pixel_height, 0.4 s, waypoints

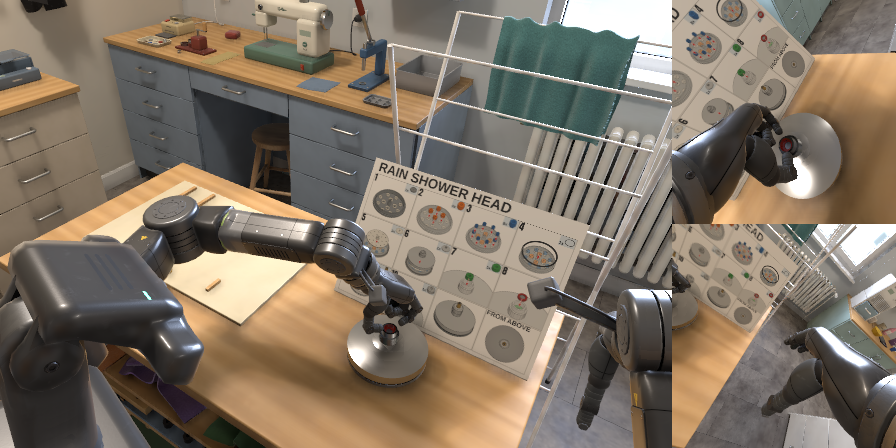R 331 494 373, 0 100 0, 55 0 84, 96, tips 15 -12 123, 21 106 124, 4 106 125, -13 107 122, -28 104 102. L 121 681 621, -1 100 -8, -92 -4 -39, 19, tips 17 -23 107, 17 -71 108, 6 -44 72, -10 -41 62, -21 -39 57. Base. Camera 748, 2 58 81, 100 -3 0

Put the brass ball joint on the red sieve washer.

R594382254500500500500 L391313108510500499499t500500500i499500500m500500502r500500503l500500502 B500500500
